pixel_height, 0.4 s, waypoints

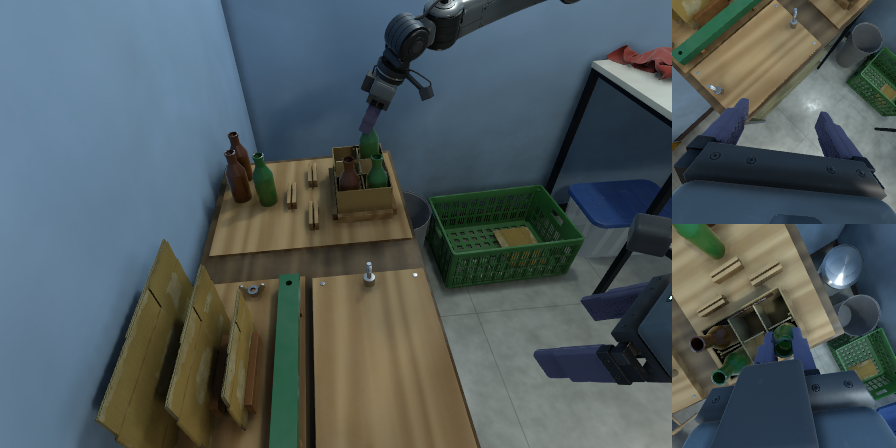R 44 440 810, -38 92 9, 25 0 97, 25. L 233 379 216, -39 83 40, 77 5 64, 94. Base. Camera 593, -5 68 73, 100 7 0

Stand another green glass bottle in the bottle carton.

R367134123500500500515 B500500500
